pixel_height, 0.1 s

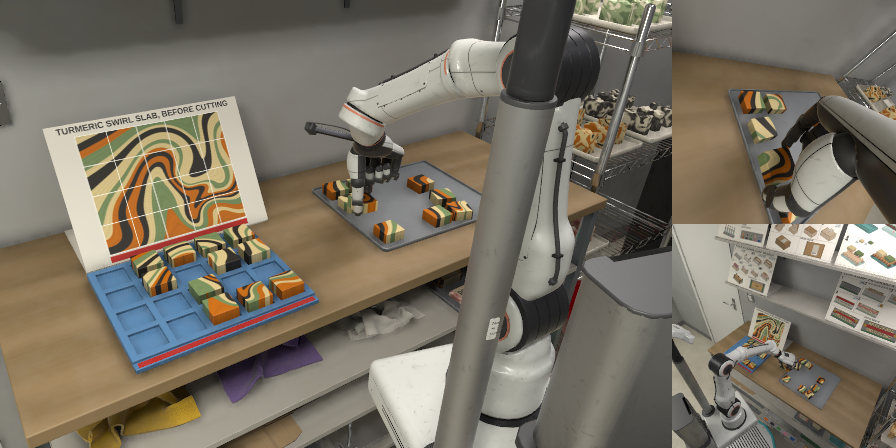R 87 640 1178, 0 100 0, 27 0 96, 44, tips 21 22 177, 22 110 178, 9 63 94, -14 58 85, -31 57 76. Base. Camera 724, 2 52 86, 100 -4 0

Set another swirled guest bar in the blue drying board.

R343199091499475501485t500505500i500495500m500500500r500501499l500500499 B500500500
